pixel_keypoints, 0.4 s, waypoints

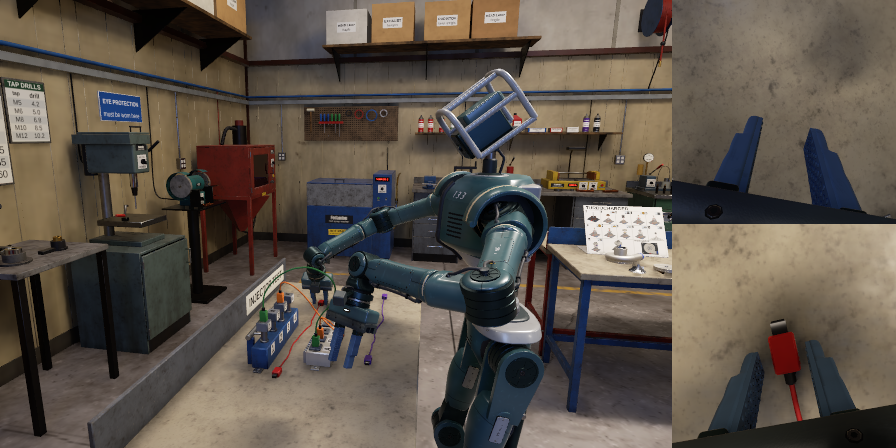R -60 290 1653, 8 83 55, 98 3 -20, 35. L 11 295 952, -26 96 -8, -73 -14 67, 35. Base. Camera 628, 0 -98 -20

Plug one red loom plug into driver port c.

R480577501476613501490614501 L518619500 B500500500
